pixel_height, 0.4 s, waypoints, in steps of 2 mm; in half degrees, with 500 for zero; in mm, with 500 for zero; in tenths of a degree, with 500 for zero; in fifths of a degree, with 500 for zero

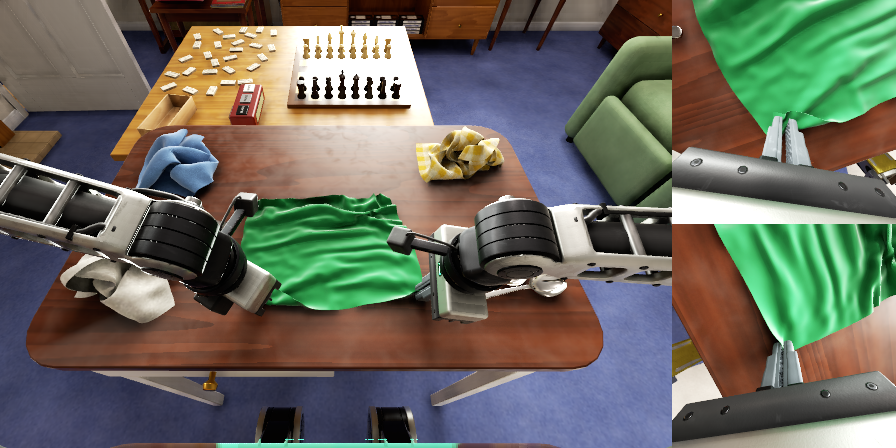R 135 441 189, -14 98 17, 8 -16 98, 2. L -117 441 187, 14 98 17, 86 -4 -51, 7. Base. Head 0 54. Camera 1260, 0 81 58, 100 0 0

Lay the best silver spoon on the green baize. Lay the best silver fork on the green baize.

R423291409501500500520 L258292409500500500519 B500500500
